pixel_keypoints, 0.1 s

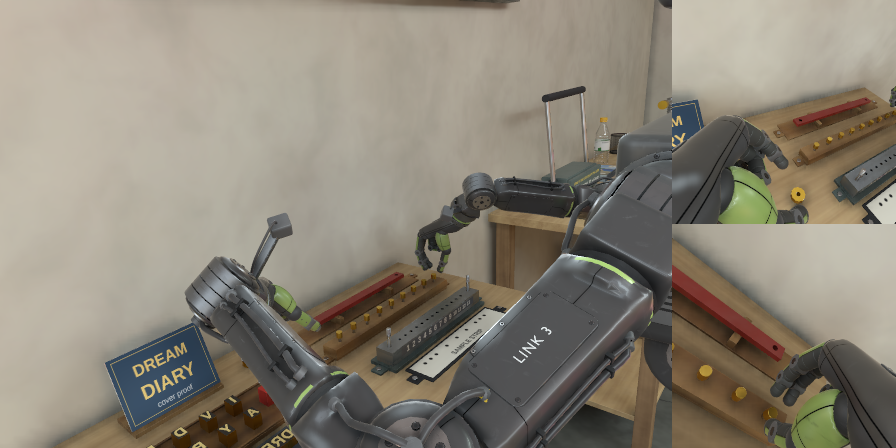R 235 100 1222, 6 95 32, -73 -18 66, 20, tips 15 30 124, 24 65 125, 6 64 125, -10 40 66, -21 39 60. L -50 142 771, 65 51 56, 55 20 -81, 24, tips 15 -19 124, 15 -75 125, 6 -43 75, -10 -40 66, -21 -39 60. Base. Camera 538, -8 -95 -29

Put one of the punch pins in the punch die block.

R596491501605565499588559503t500500500m500500500r500500499l501500499 L407586500475647497458629502t500501500i500500500m500500500r499500500l500500500
